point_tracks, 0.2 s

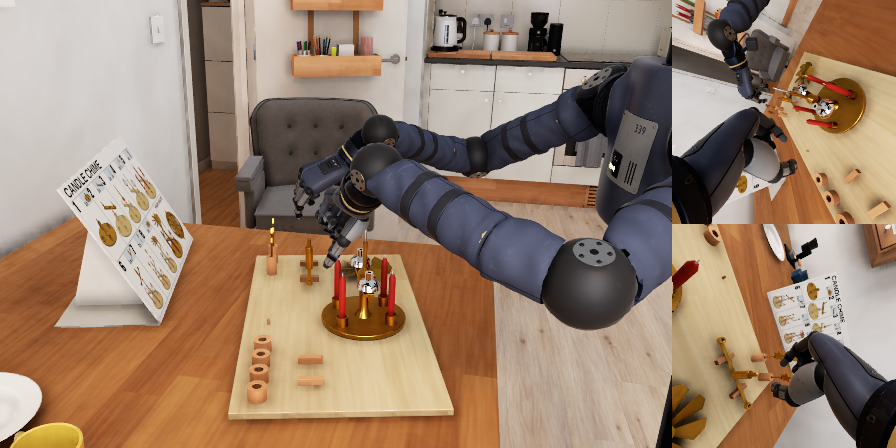R -54 -21 1333, -29 70 65, -87 10 -49, 15, tips 15 26 124, 16 69 126, 6 43 74, -10 40 66, -21 39 60. L -6 47 1034, -45 79 41, -14 40 -91, 18, tips 15 -24 125, 15 -70 126, 6 -43 73, -10 -41 65, -21 -39 59. Base. Camera 592, 1 -94 -35
0: (325.0, 169.0, 1.255)
1: (316.4, 212.1, 1.341)
2: (301.3, 213.7, 1.324)
3: (0.015, 0.026, 0.124)
4: (0.016, 0.069, 0.126)
5: (0.006, 0.043, 0.074)
6: (-0.010, 0.040, 0.066)
7: (-0.021, 0.039, 0.060)
10: (366.9, 192.0, 0.984)
11: (329.7, 257.7, 1.017)
12: (333.1, 247.2, 1.051)
13: (0.015, -0.024, 0.125)
14: (0.015, -0.070, 0.126)
15: (0.006, -0.043, 0.073)
16: (-0.010, -0.041, 0.065)
17: (-0.021, -0.039, 0.059)
base: (0.000, 0.000, 0.000)

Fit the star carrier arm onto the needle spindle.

0: (320.8, 174.7, 1.254)
1: (316.7, 217.0, 1.343)
2: (300.6, 217.7, 1.330)
4: (0.015, 0.069, 0.126)
5: (0.006, 0.044, 0.074)
10: (357.3, 198.9, 0.947)
11: (321.1, 269.3, 0.974)
12: (322.2, 257.7, 1.009)
13: (0.015, -0.023, 0.125)
15: (0.006, -0.043, 0.074)
16: (-0.010, -0.040, 0.066)
